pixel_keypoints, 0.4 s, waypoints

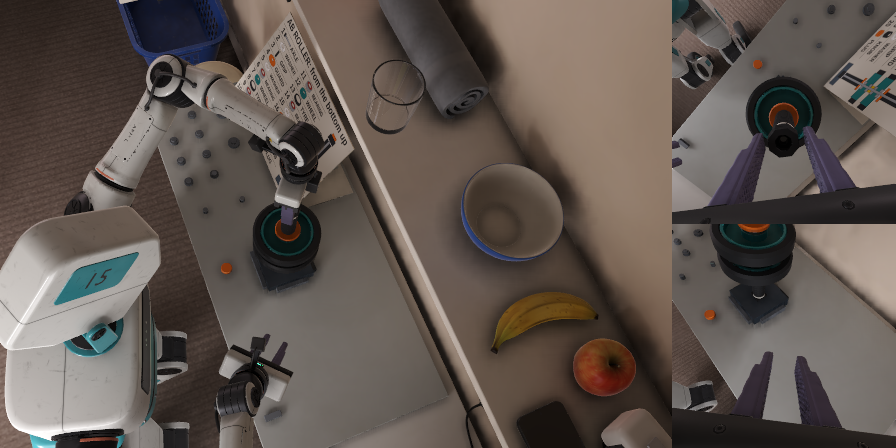R -132 256 1375, 15 -20 97, 91 41 -6, 29. L -92 -36 1350, -13 39 91, 27 -87 41, 51. Base. Camera 1586, 13 -39 -91

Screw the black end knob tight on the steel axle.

R423713500 L459434499452450498458496500 B500500500
